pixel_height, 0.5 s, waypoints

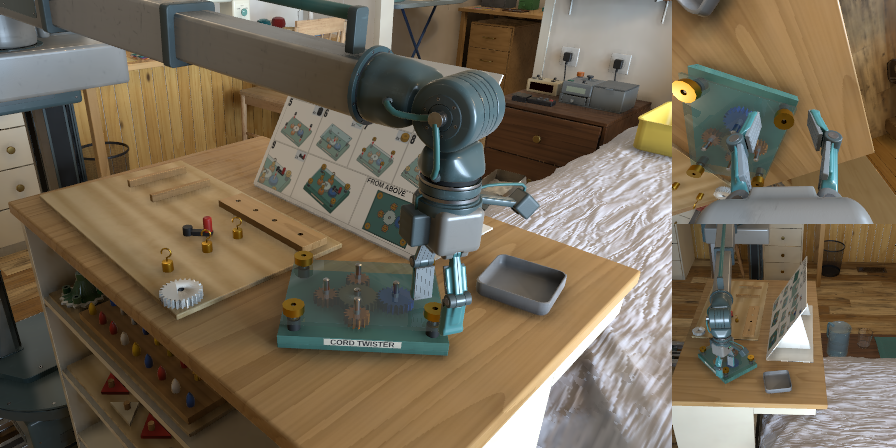R 122 370 538, 0 100 0, 31 0 -95, 60. Base. Camera 430, 1 44 90, 100 -2 0

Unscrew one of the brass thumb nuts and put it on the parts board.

R435305060500587500446 B500500500
